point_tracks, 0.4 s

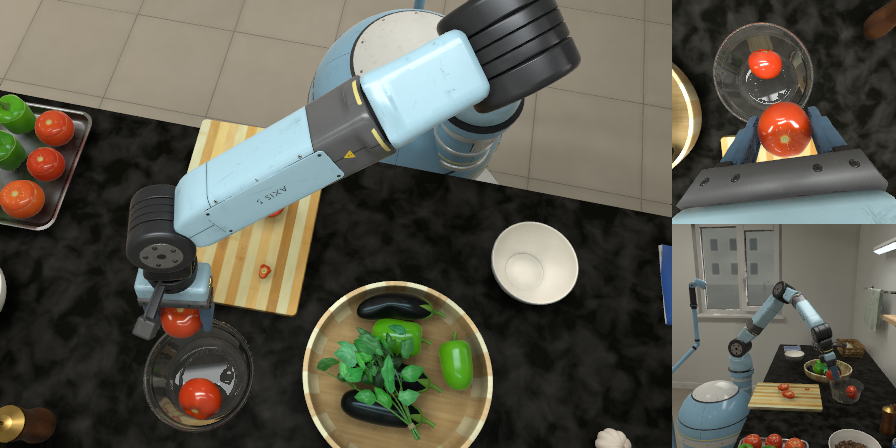R -233 144 866, -10 62 78, -99 -7 -8, 65. Camera 1010, 1 -36 -93
0: (172.0, 274.4, 0.772)
1: (210.0, 319.0, 0.869)
2: (152.8, 316.1, 0.863)

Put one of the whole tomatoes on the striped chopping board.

0: (184.9, 244.3, 0.794)
1: (207.7, 302.2, 0.881)
2: (156.7, 283.8, 0.882)
